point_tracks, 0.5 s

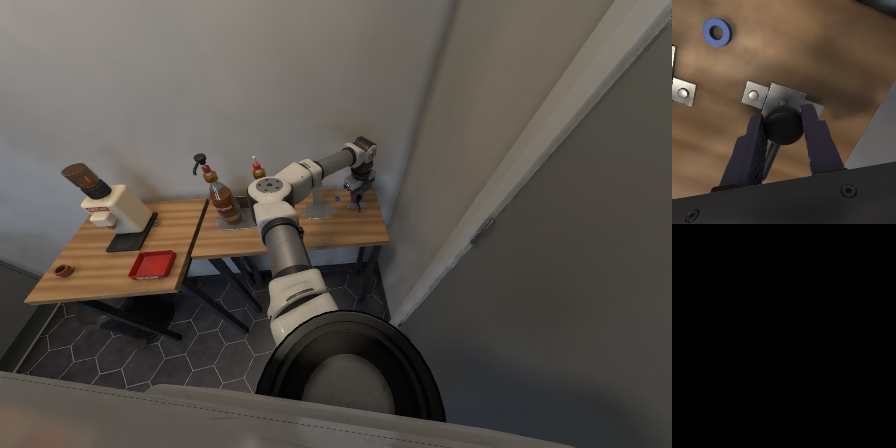R 84 -103 877, -1 56 83, 78 -51 35, 29. Base. Camera 678, 0 -61 -79
0: (359.4, 173.8, 0.778)
1: (351.6, 199.6, 0.868)
2: (361.1, 193.7, 0.886)
base: (0.000, 0.000, 0.000)

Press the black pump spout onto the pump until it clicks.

0: (360.5, 163.8, 0.744)
1: (355.3, 189.9, 0.840)
2: (359.3, 187.5, 0.847)
